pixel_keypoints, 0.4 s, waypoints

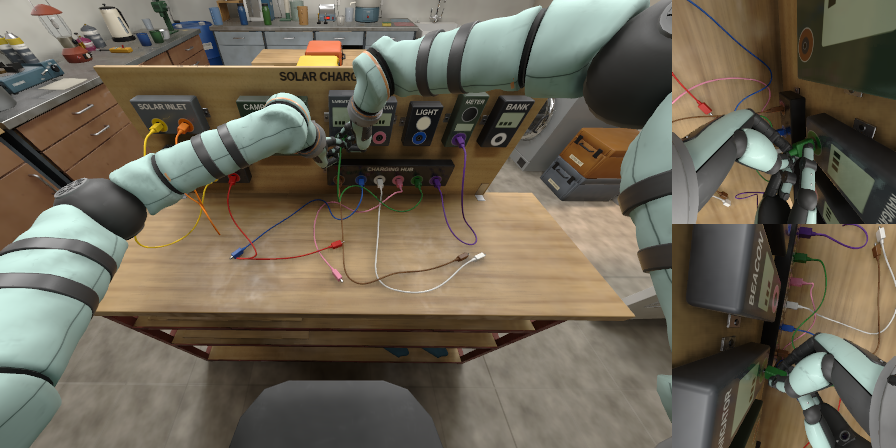R 14 -203 545, -63 -14 77, 49 70 52, 0, tips 15 32 104, 14 50 105, 5 38 53. L 16 -187 541, 71 -45 54, 17 -64 -75, 0, tips 9 -33 104, 15 -39 104, 6 -37 53. Base. Head 0 42. Camera 506, 0 -65 -76

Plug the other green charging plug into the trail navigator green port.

R543361509503369507507380507t502524489i504475488m500500500 L467405507506378507505389507t505484494i503514493m500500500
